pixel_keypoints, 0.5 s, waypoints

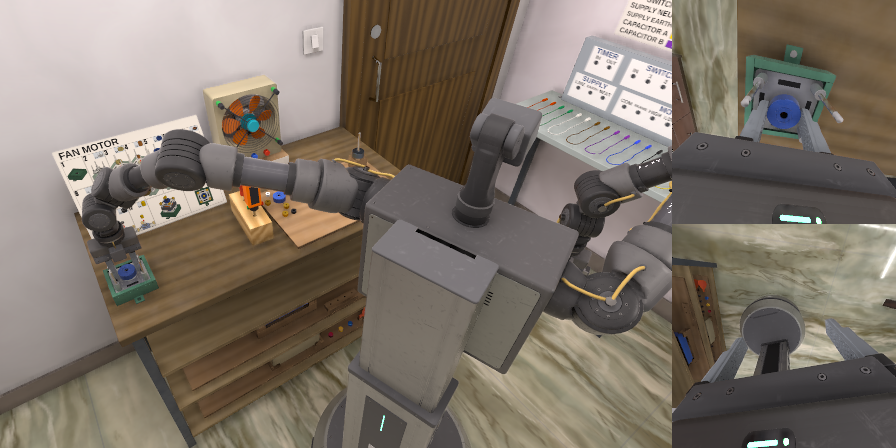R 560 145 1118, -3 74 68, 81 41 -42, 110. L -568 124 1151, -3 74 68, 84 -35 41, 43. Base. Camera 1762, 2 -74 -67

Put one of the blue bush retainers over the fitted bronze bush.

R728533500 L277521504301563501282574505 B500500500
